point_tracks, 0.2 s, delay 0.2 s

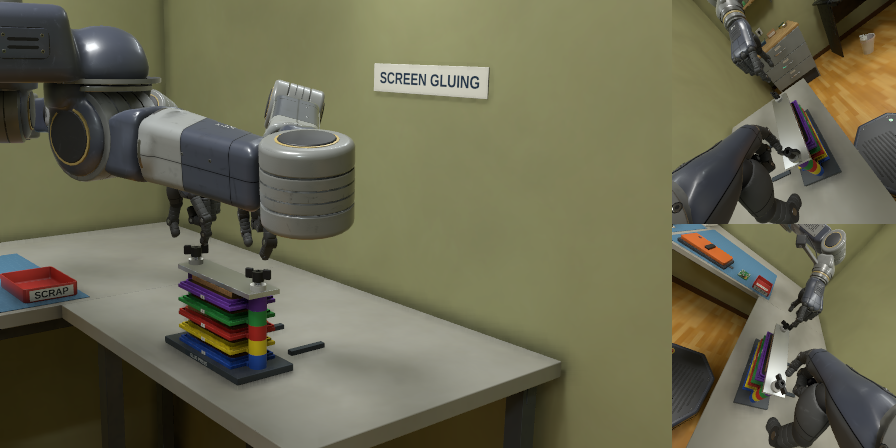R -116 34 1212, -2 98 21, -39 -20 90, 43, tips 15 8 119, 15 87 120, 6 44 74, -10 40 66, -22 40 59. L -255 21 1440, -2 98 20, -72 -15 68, 44, tips 14 -8 119, 15 -89 120, 6 -44 74, -10 -39 65, -22 -39 59. Base. Camera 500, 2 -98 -20
0: (255.3, 164.5, 1.188)
1: (262.1, 251.2, 1.184)
2: (248.8, 241.6, 1.240)
3: (0.015, 0.008, 0.119)
4: (0.015, 0.087, 0.120)
5: (0.006, 0.044, 0.074)
6: (-0.010, 0.040, 0.066)
7: (-0.022, 0.040, 0.059)
10: (186.8, 166.5, 1.416)
11: (176.9, 232.4, 1.462)
12: (199.0, 238.4, 1.419)
13: (0.014, -0.008, 0.119)
14: (0.015, -0.089, 0.120)
15: (0.006, -0.044, 0.074)
16: (-0.010, -0.039, 0.065)
17: (-0.022, -0.039, 0.059)
base: (0.000, 0.000, 0.000)

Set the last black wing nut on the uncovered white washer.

0: (255.3, 164.4, 1.188)
1: (262.1, 251.1, 1.185)
2: (248.9, 241.5, 1.241)
4: (0.015, 0.087, 0.119)
5: (0.006, 0.043, 0.074)
10: (183.4, 161.9, 1.425)
11: (172.1, 227.9, 1.468)
12: (196.9, 233.0, 1.431)
13: (0.015, -0.007, 0.119)
14: (0.015, -0.085, 0.120)
16: (-0.010, -0.040, 0.065)
17: (-0.021, -0.039, 0.059)
